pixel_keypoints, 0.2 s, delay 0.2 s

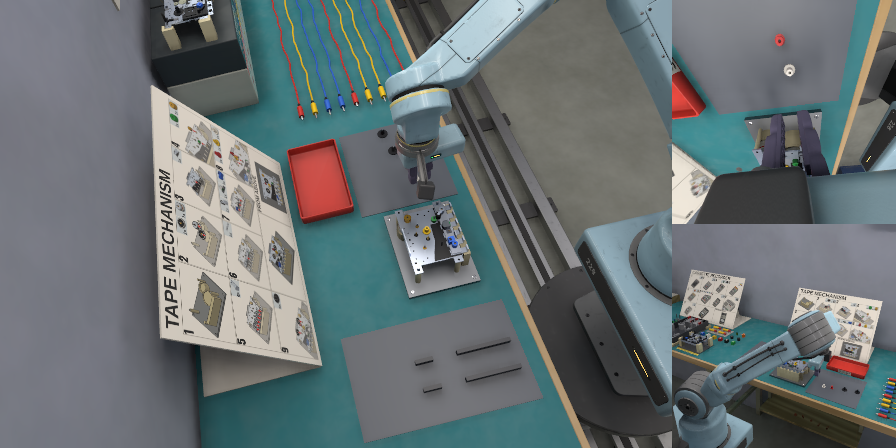R 141 -85 885, 12 51 85, 95 -30 5, 14. Camera 791, -12 -51 -85

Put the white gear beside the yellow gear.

R576355553567423548584416547
